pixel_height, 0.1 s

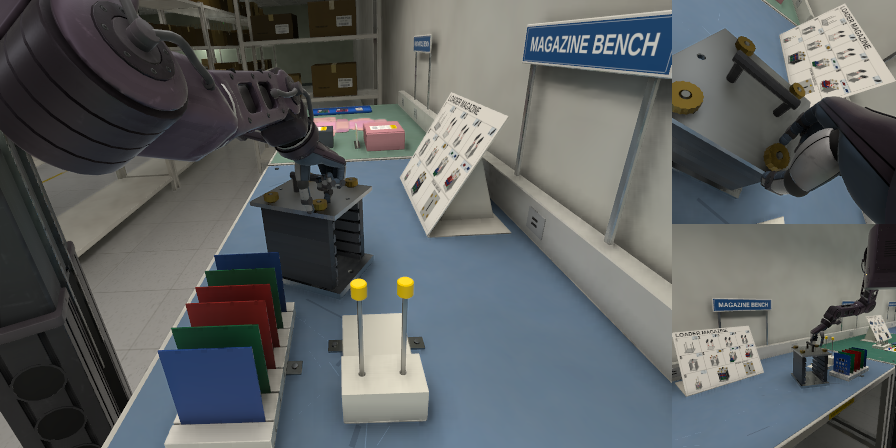R -42 235 587, 0 100 0, 57 0 82, 21, tips 12 16 105, 13 62 105, 5 37 60, -8 34 54, -18 33 48. Base. Camera 415, -2 43 90, 100 6 0

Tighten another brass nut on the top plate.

R318189200500496500499t500500500i500500500m500500501r500500502l500500501
